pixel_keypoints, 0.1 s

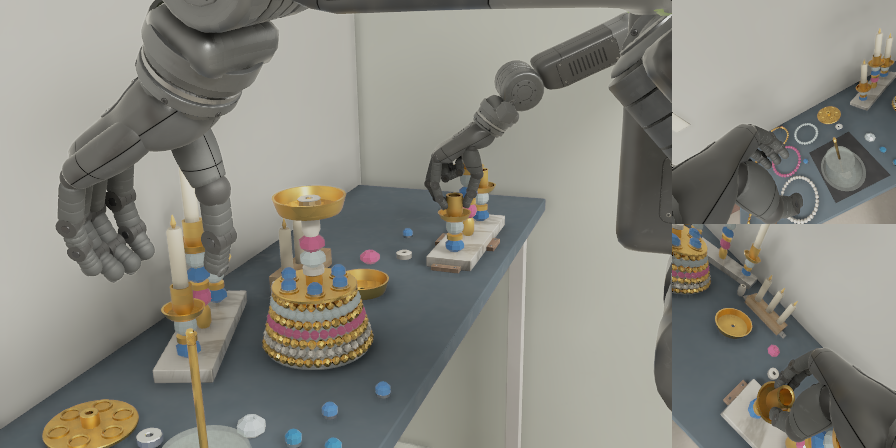R 207 -41 1364, 5 95 31, -98 -2 21, 21, tips 15 28 124, 24 65 126, 5 65 125, -10 42 56, -22 41 52. L -110 18 534, 13 87 48, 91 9 -40, 47, tips 15 -16 124, 21 -78 126, 4 -78 125, -12 -78 122, -27 -80 109. Base. Camera 518, -5 -95 -32

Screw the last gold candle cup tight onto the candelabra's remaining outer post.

R617363499625466498610463500t504518494i499488497m501491496r499501499l500501499 L294289499383548498297530501t500500500i500500500m500500500r500500500l500500500 B500500500
